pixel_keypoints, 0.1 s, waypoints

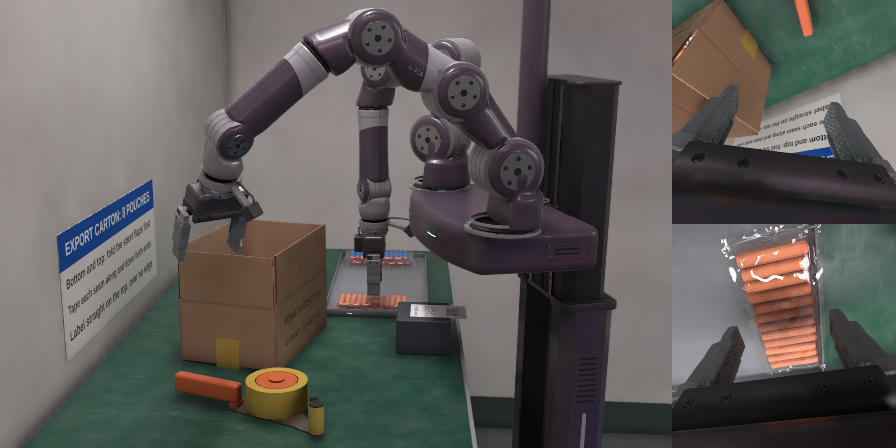R 90 137 1967, 2 97 23, -9 23 -97, 94. L -222 39 1456, -24 80 54, -82 14 -56, 94. Base. Camera 658, 0 -97 -23

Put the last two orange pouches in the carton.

R538528502539591502536614503 L382446500341540500400524500 B500500500
